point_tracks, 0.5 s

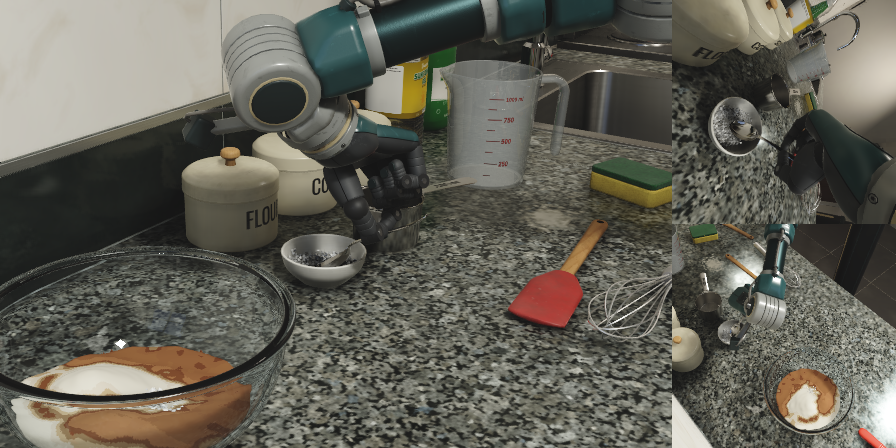R 53 13 840, 39 88 27, 39 -42 82, 0, tips 18 37 106, 19 53 108, 7 45 63, -10 43 56, -22 41 51. Camera 391, 2 -92 -38
0: (341.3, 121.1, 0.808)
1: (386.8, 241.0, 0.832)
2: (394.0, 231.9, 0.848)
3: (0.018, 0.037, 0.106)
4: (0.019, 0.053, 0.108)
5: (0.007, 0.045, 0.063)
6: (-0.010, 0.043, 0.056)
7: (-0.022, 0.041, 0.051)

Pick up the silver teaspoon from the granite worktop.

0: (350.2, 130.2, 0.806)
1: (370.0, 252.2, 0.845)
2: (377.7, 242.7, 0.861)
3: (0.018, 0.040, 0.105)
4: (0.020, 0.049, 0.105)
5: (0.007, 0.045, 0.065)
6: (-0.010, 0.042, 0.058)
7: (-0.022, 0.040, 0.053)
